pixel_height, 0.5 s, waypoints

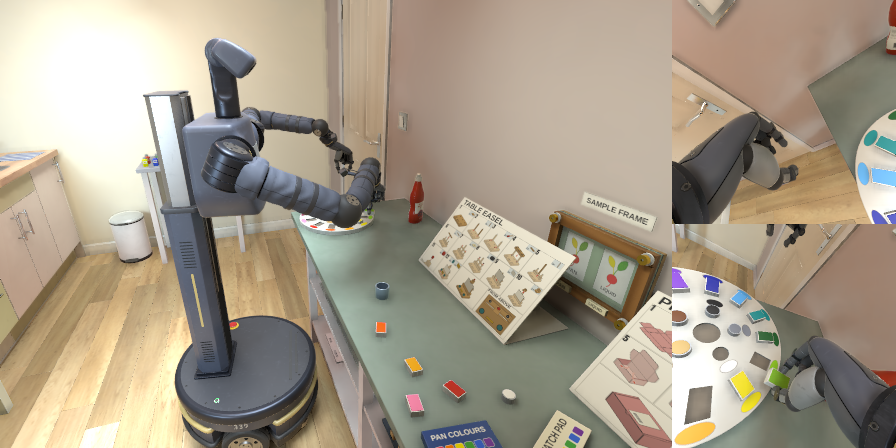R 124 538 1347, 0 100 -1, 25 1 97, 11, tips 15 28 124, 15 63 125, 7 45 63, -10 43 56, -22 42 51. L 29 457 1634, 0 100 0, -90 0 -43, 19, tips 16 -23 125, 15 -70 126, 7 -43 74, -10 -40 66, -21 -39 60. Base. Camera 604, -1 41 91, 100 2 0

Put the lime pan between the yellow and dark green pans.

R362210045500490499489t502514496i502486495m500500500r500500500l501499501 L343169148500500500501t500500500i500500500r500500500l500500500 B500500499
